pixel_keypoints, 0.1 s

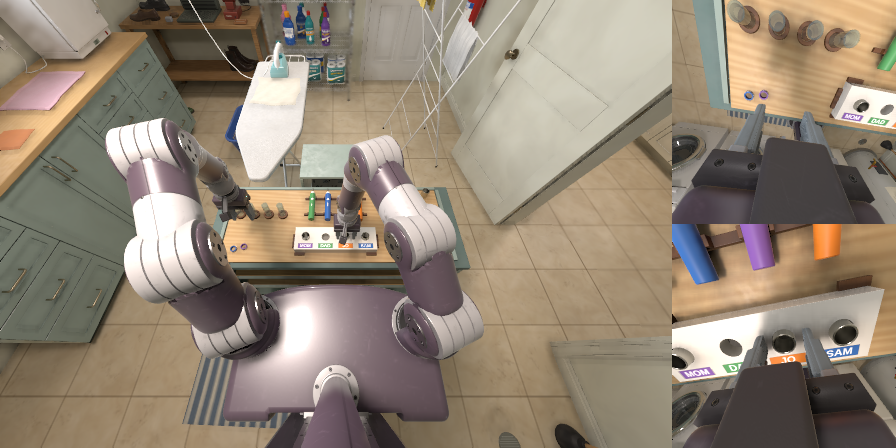R 39 45 897, 0 49 87, 100 0 0, 52. L -327 -29 790, 0 50 87, 100 0 0, 52. Base. Head 0 60. Camera 861, 0 -50 -87

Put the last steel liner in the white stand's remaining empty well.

R510492499 B500500500
